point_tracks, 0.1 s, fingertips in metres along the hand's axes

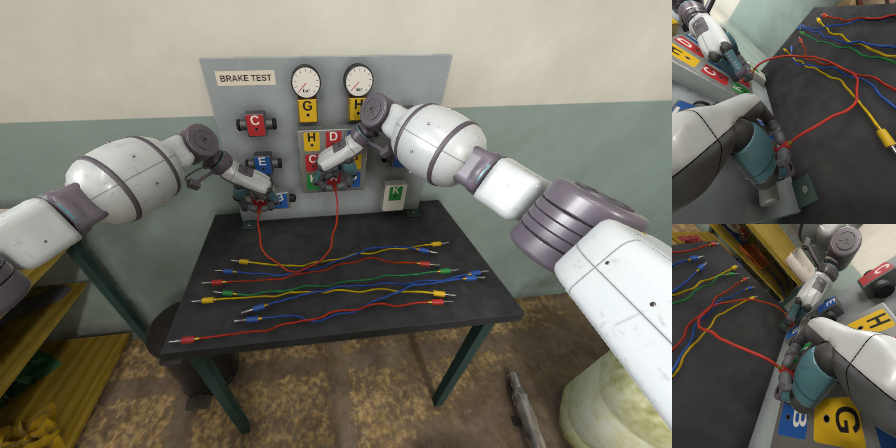R -5 -106 808, -1 62 78, -100 5 -5, 0, tips 25 43 133, 28 71 135, 9 56 78. L -229 -44 821, -3 63 78, -99 8 -10, 0, tips 26 -43 134, 27 -71 136, 9 -56 79. Base. Head -3 38. Camera 557, 0 -79 -62
0: (333.6, 154.8, 0.714)
1: (336.6, 187.6, 0.808)
2: (329.9, 187.9, 0.807)
3 thumb: (0.025, 0.043, 0.133)
4 index: (0.028, 0.071, 0.135)
5 middle: (0.009, 0.056, 0.078)
10: (251.6, 178.9, 0.728)
11: (256.5, 208.9, 0.820)
12: (263.2, 208.4, 0.822)
13 thumb: (0.026, -0.043, 0.134)
14 index: (0.027, -0.071, 0.136)
15 middle: (0.009, -0.056, 0.079)
base: (0.000, 0.000, 0.000)
head: (-0.044, 0.665)

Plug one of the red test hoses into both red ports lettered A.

0: (333.6, 155.0, 0.715)
1: (336.7, 187.7, 0.810)
2: (329.9, 188.0, 0.808)
3 thumb: (0.025, 0.042, 0.133)
4 index: (0.028, 0.072, 0.135)
5 middle: (0.009, 0.055, 0.079)
10: (251.6, 178.5, 0.728)
11: (256.3, 208.4, 0.820)
12: (263.3, 207.9, 0.822)
13 thumb: (0.026, -0.042, 0.134)
14 index: (0.027, -0.072, 0.136)
15 middle: (0.009, -0.055, 0.079)
